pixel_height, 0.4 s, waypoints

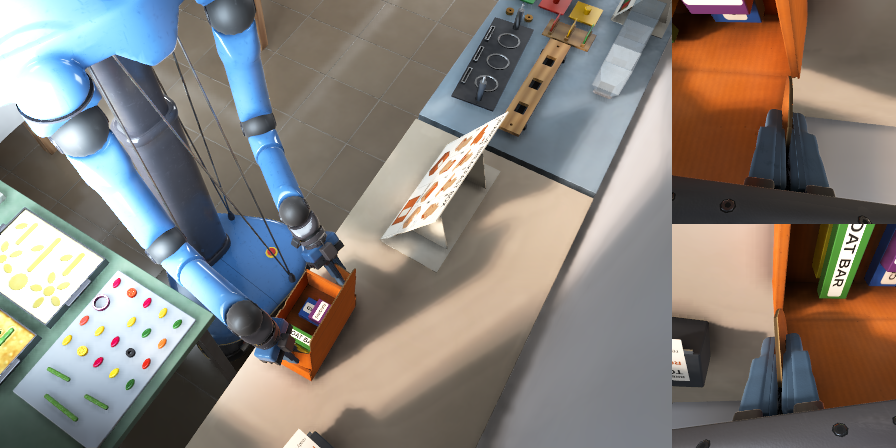R -135 1341 386, 38 92 -10, 27 0 96, 7. L -14 1356 595, 53 67 -53, 70 1 71, 7. Base. Camera 1507, -2 87 49, 100 2 0

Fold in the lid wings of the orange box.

R290348152489538475493 L335281138484460479493 B500500500
